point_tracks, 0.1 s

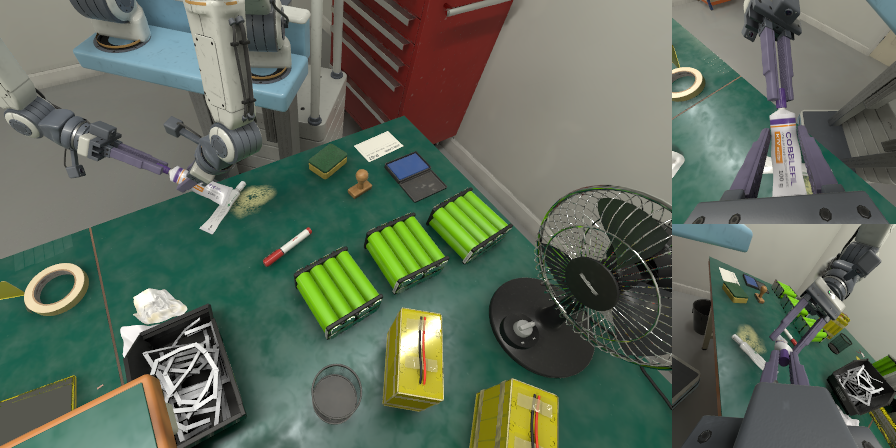R -375 -121 733, 90 37 22, 2 48 -88, 14. L -319 -99 744, -65 16 75, 26 -87 41, 39. Camera 1456, 4 -56 -83
0: (98.2, 142.0, 0.707)
1: (161.2, 163.3, 0.748)
2: (154.3, 168.6, 0.718)
10: (207.3, 160.4, 0.655)
11: (192.6, 166.0, 0.756)
12: (180.6, 188.5, 0.732)

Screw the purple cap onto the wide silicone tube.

0: (99.4, 142.1, 0.707)
1: (162.2, 162.1, 0.745)
2: (155.6, 170.0, 0.723)
10: (207.0, 160.1, 0.655)
11: (191.7, 166.2, 0.755)
12: (180.5, 186.8, 0.733)
